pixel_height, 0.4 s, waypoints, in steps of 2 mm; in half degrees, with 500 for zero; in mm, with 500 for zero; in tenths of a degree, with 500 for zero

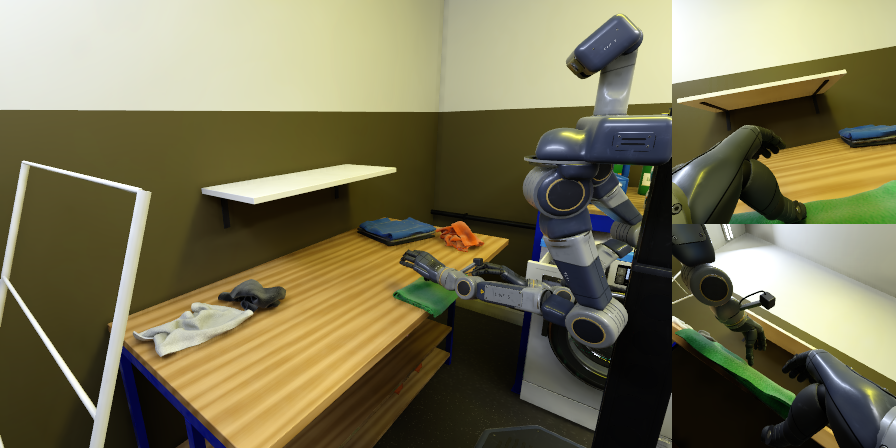R 481 548 1102, -84 44 32, -41 -90 16, 80, tips 15 -1 124, 21 94 126, 4 94 126, -13 95 121, -28 96 107. L 267 485 1127, -22 54 81, 61 73 -32, 80, tips 15 1 125, 21 -94 125, 4 -95 125, -13 -94 122, -28 -95 107. Base. Camera 1354, -1 28 96, 100 3 0

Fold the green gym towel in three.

R481284403500500500500t500500500i500500500m500500500l500500500 L431284417501500520500i500500500m500500499r500500500l500501500
